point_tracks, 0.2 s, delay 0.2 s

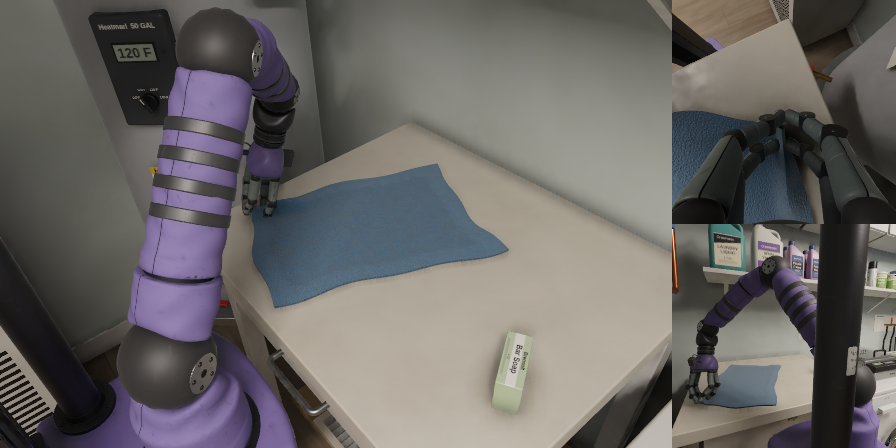R -162 -33 1101, -24 82 53, -26 -58 77, 0, tips 18 -4 147, 18 7 148, -18 8 146, -18 -12 145. Camera 1582, -9 -77 -63
0: (264.8, 154.5, 1.037)
1: (255.5, 209.5, 1.093)
2: (254.1, 204.1, 1.108)
3: (0.018, -0.004, 0.147)
4: (0.018, 0.007, 0.148)
5: (-0.018, 0.008, 0.146)
6: (-0.018, -0.012, 0.145)

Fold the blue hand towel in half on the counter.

0: (264.8, 155.1, 1.035)
1: (255.4, 210.2, 1.091)
2: (254.0, 204.7, 1.106)
3: (0.018, 0.004, 0.143)
4: (0.018, -0.006, 0.142)
5: (-0.018, -0.001, 0.142)
6: (-0.018, -0.006, 0.143)
